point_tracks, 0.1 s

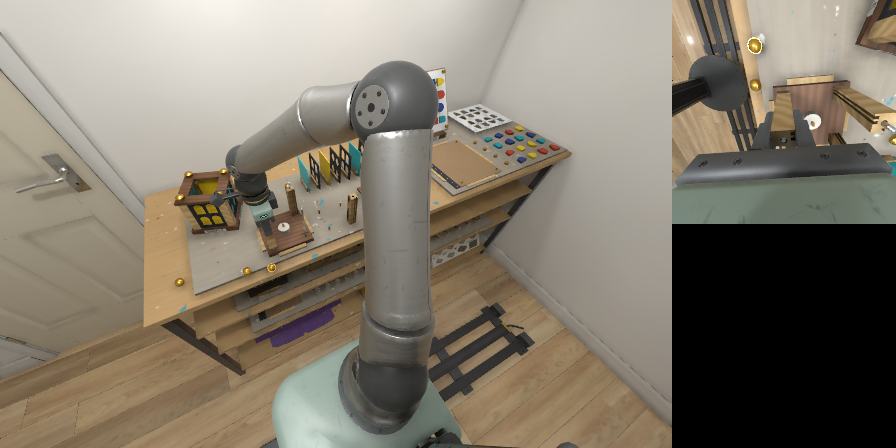R -198 12 712, 0 65 76, -44 -68 58, 23. Base. Camera 674, 0 -65 -76
0: (255.4, 196.6, 0.621)
1: (267.8, 232.5, 0.700)
2: (263.5, 222.0, 0.725)
base: (0.000, 0.000, 0.000)

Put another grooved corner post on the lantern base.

0: (256.6, 200.4, 0.630)
1: (267.6, 232.5, 0.716)
2: (265.6, 227.6, 0.728)
